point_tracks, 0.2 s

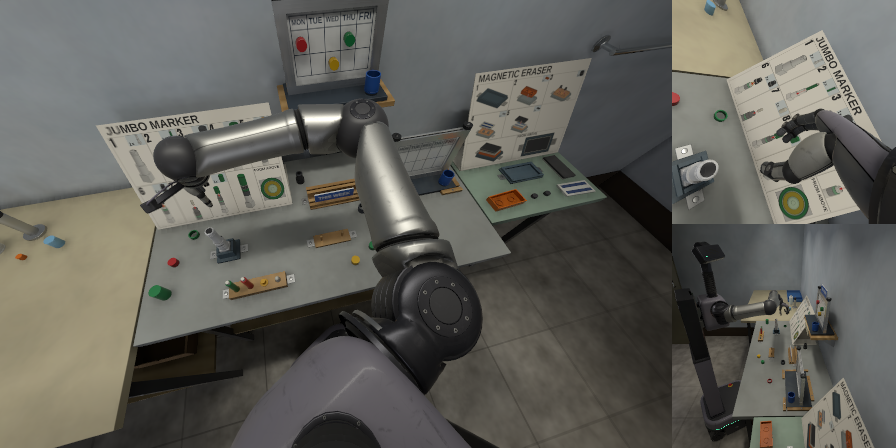R -321 -66 543, 1 52 85, -67 -63 39, 40, tips 12 13 105, 20 65 105, 5 66 105, -9 34 55. Base. Head -43 59. Camera 1411, 0 -52 -86
0: (171.4, 157.6, 0.441)
1: (208.0, 203.0, 0.532)
2: (197.3, 188.5, 0.555)
3: (0.012, 0.013, 0.105)
4: (0.020, 0.065, 0.105)
5: (0.005, 0.066, 0.105)
6: (-0.009, 0.034, 0.055)
base: (0.000, 0.000, 0.000)
head: (-0.745, 1.028)

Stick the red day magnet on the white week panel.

0: (153.0, 178.9, 0.458)
1: (194.4, 217.2, 0.552)
2: (178.2, 206.8, 0.568)
3: (0.013, 0.013, 0.105)
4: (0.019, 0.065, 0.105)
